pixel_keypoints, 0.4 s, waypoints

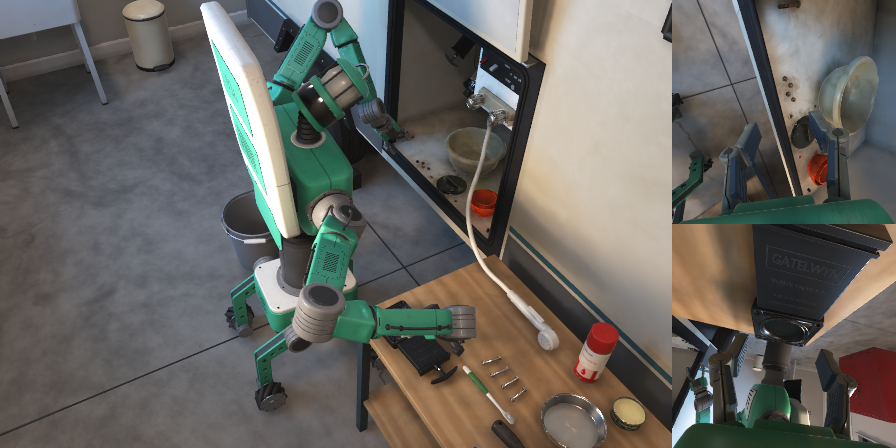R 213 264 1649, -34 18 92, -84 38 -38, 79. L 229 -285 2248, 51 41 76, 72 -68 -12, 59. Base. Camera 2037, -1 -72 -69

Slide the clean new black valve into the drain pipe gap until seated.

R600672530597654532559689523 L548353500571368500555391500 B500500500
